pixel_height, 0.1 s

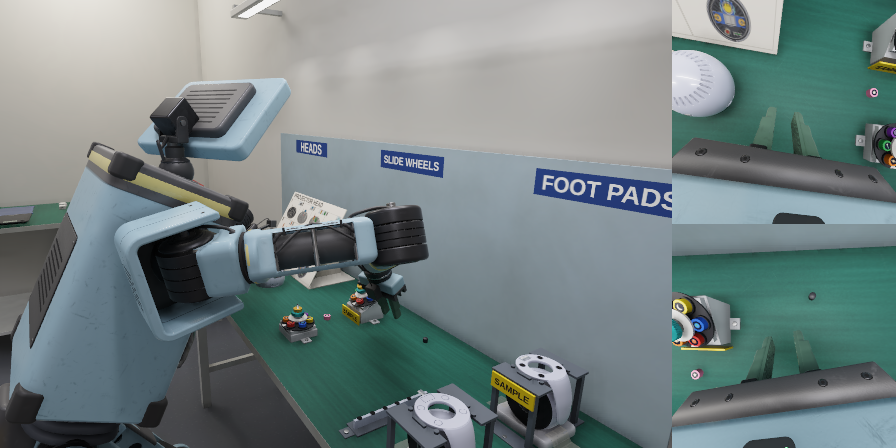R 148 490 1032, 30 92 27, 68 -1 -73, 28. L -195 484 1296, 45 87 21, 43 0 -90, 23. Base. Camera 578, 0 24 97, 100 -1 0

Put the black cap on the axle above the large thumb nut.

R409317073507487493500 L272271095
